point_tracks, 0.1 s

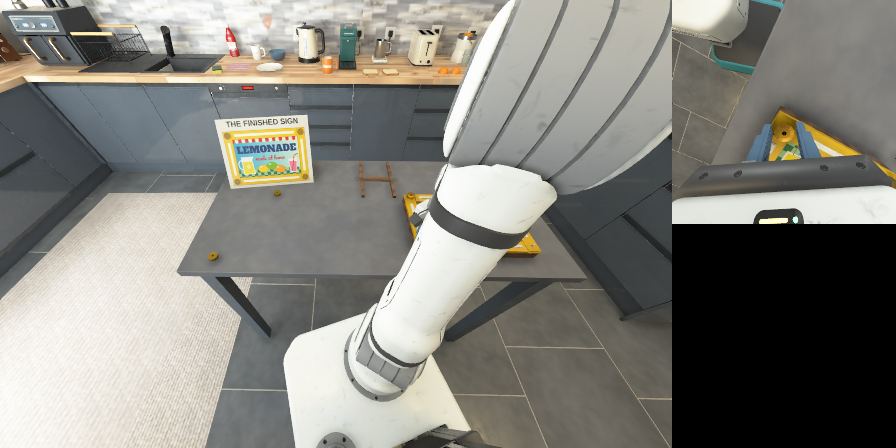R 262 52 660, 0 65 76, -56 -63 54, 34. Base. Head -18 50. Camera 595, 0 -64 -77
0: (438.0, 213.0, 0.569)
1: (431.0, 247.0, 0.646)
2: (416.9, 234.7, 0.675)
base: (0.000, 0.000, 0.000)
head: (-0.311, 0.874)

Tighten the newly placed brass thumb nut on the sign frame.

0: (438.1, 213.5, 0.568)
1: (426.8, 242.8, 0.656)
2: (420.8, 238.9, 0.665)
base: (0.000, 0.000, 0.001)
